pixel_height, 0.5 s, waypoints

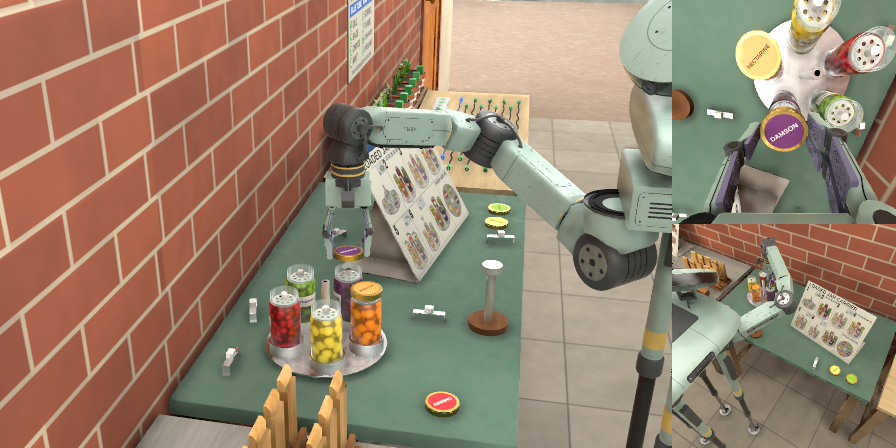R 17 669 1412, 0 100 -1, -100 0 2, 57. Base. Camera 848, 0 40 92, 100 1 0

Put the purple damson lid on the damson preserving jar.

R347256156487500500491 B500500500
